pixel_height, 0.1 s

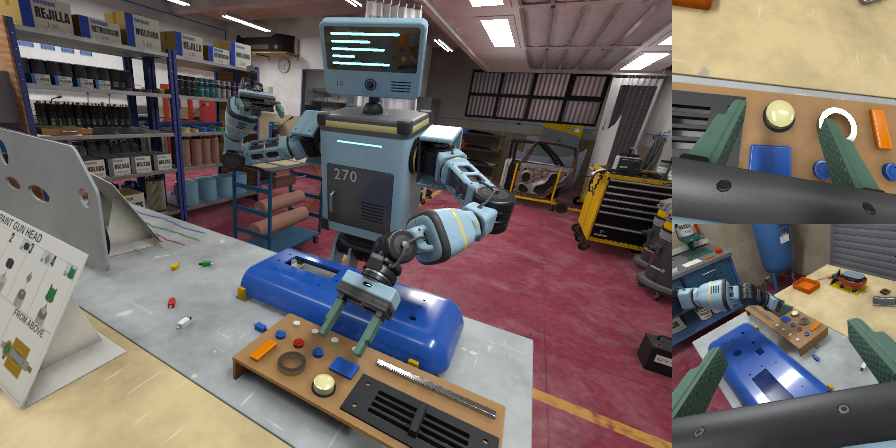R -222 27 1066, 38 29 -88, -91 -5 -41, 110. L 42 395 504, -47 63 -61, -79 -1 61, 67. Base. Camera 479, 3 33 94, 100 -8 0

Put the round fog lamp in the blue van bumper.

R261110452500500500500 L331355060499500500496 B500500500
